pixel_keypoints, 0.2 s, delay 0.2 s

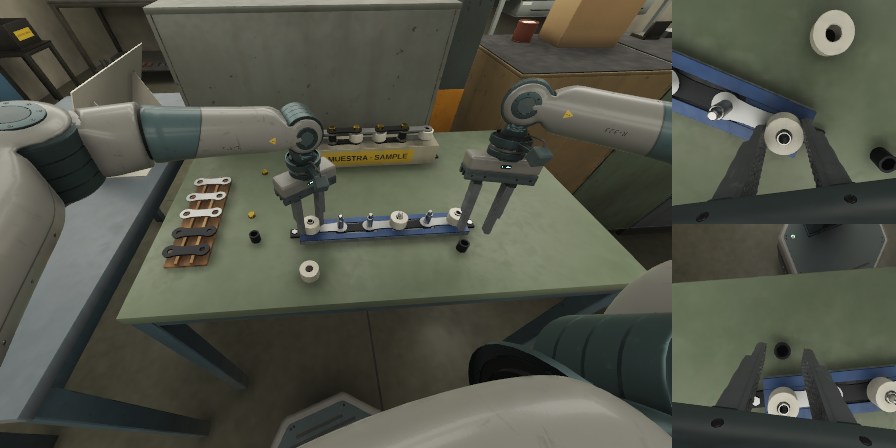R 316 4 590, -4 82 57, -99 -12 10, 44. L -64 0 657, 0 66 75, -81 44 -38, 43. Camera 535, 0 -66 -75

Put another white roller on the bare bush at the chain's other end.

R657429500 L470446502461509499486489505
